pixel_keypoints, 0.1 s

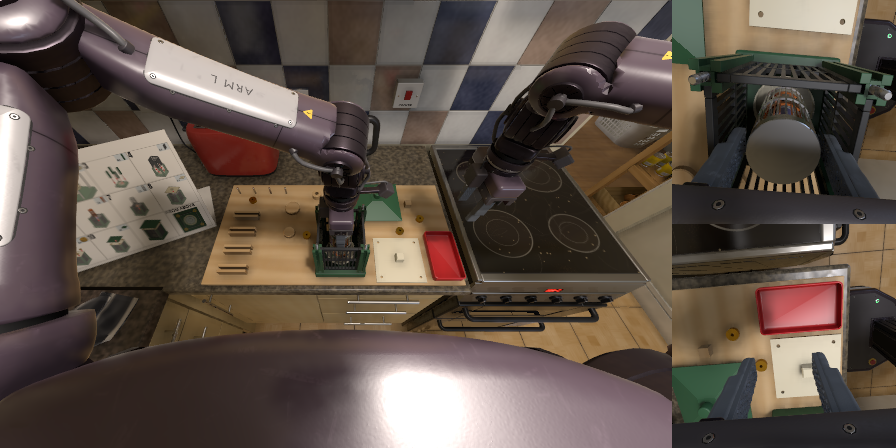R 300 -41 507, 0 54 84, 0 84 -54, 48. L 11 16 550, 0 53 85, -1 85 -53, 66. Base. Head 0 57. Camera 628, 0 -54 -84

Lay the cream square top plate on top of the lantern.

R655421520621463511628494521 L504453463503526469503480471 B500500500 E501500
